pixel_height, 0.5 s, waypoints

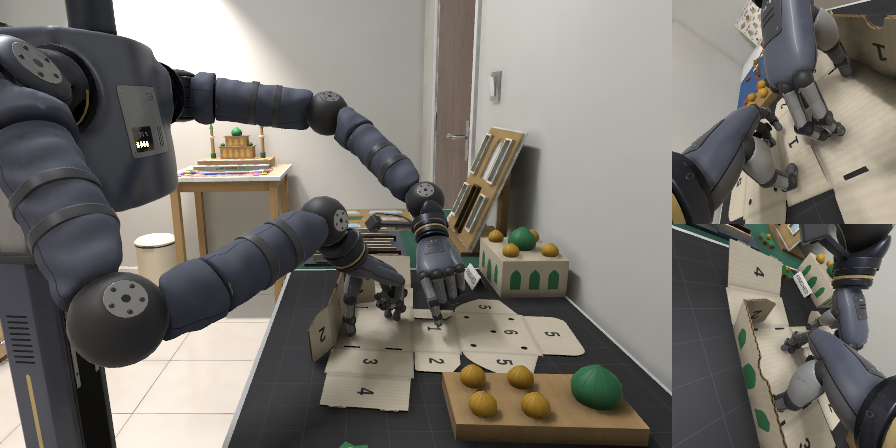R 55 361 768, 2 100 0, 79 -2 61, 78, tips 15 1 124, 23 91 125, 7 96 125, -10 40 66, -22 39 59. L 164 358 767, 15 97 -19, 13 17 98, 38, tips 15 -10 115, 15 -84 116, 6 -44 74, -10 -40 66, -21 -39 60. Base. Camera 378, 0 24 97, 100 2 0

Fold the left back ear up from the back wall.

R371314027499500502488t500504501i500500500m499488500r500500500l500500500 L434290049503500511501t501501500i500500500m500500500r500500500l500500501 B500500500
